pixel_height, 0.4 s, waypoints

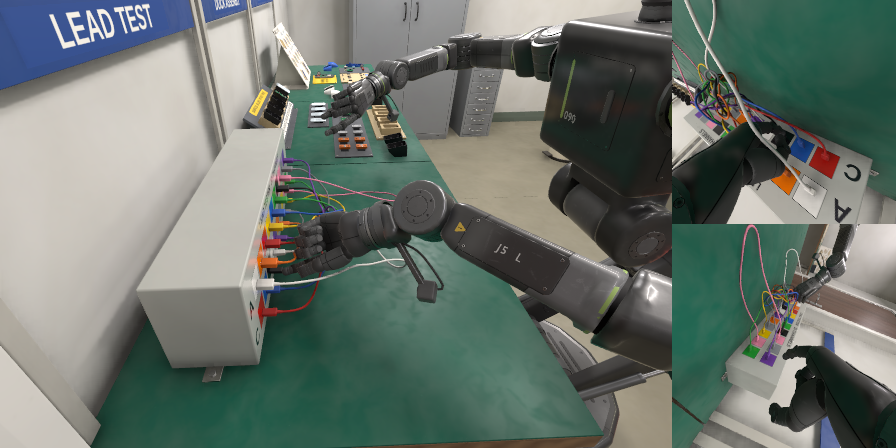R -30 280 884, -94 34 -3, 3 0 -100, 39, tips 15 21 124, 29 110 121, 6 40 64, -10 37 59, -22 37 55. L -83 345 395, -94 17 -29, 15 -57 -81, 0, tips 33 -78 95, 28 -109 122, 5 -40 64, -10 -38 58, -22 -38 54. Base. Camera 431, -1 56 83, 100 2 0

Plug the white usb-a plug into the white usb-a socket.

R324119150500500500500t500500500i500500500m500500500r500500500l501500500 L279267086500497503500t500500500i497505501m500500500r500500500l500500500 B500500500
